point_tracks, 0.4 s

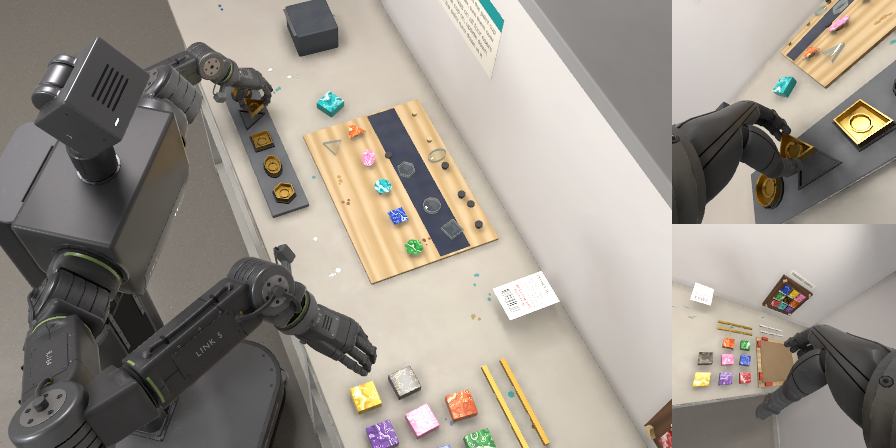R 1 181 1159, 1 52 85, 97 20 -14, 81, tips 13 -10 103, 18 89 104, 3 90 105, -11 90 102, -24 88 86. L -198 -295 1917, 2 52 85, -93 33 -17, 36, tips 13 -14 104, 20 -63 105, 5 -62 105, -8 -35 47, -19 -35 43. Base. Camera 1531, -2 -52 -85
0: (334.8, 310.5, 1.057)
1: (303.2, 337.9, 1.166)
2: (369.2, 353.0, 1.152)
3: (0.013, -0.010, 0.103)
4: (0.018, 0.089, 0.104)
5: (0.003, 0.090, 0.105)
6: (-0.011, 0.090, 0.102)
7: (-0.024, 0.088, 0.086)
10: (248.5, 68.4, 1.814)
11: (243.4, 105.6, 1.912)
12: (265.0, 98.8, 1.922)
13: (0.013, -0.014, 0.104)
14: (0.020, -0.063, 0.105)
15: (0.005, -0.062, 0.105)
16: (-0.008, -0.035, 0.047)
17: (-0.019, -0.035, 0.043)
base: (0.000, 0.000, 0.000)

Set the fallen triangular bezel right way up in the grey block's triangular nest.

0: (335.1, 310.5, 1.057)
1: (303.3, 337.8, 1.166)
2: (369.4, 352.8, 1.152)
10: (248.7, 69.1, 1.817)
11: (246.4, 105.4, 1.915)
12: (262.2, 100.4, 1.922)
13: (0.014, -0.026, 0.103)
14: (0.019, -0.058, 0.104)
15: (0.005, -0.056, 0.103)
16: (-0.008, -0.035, 0.048)
17: (-0.018, -0.036, 0.042)
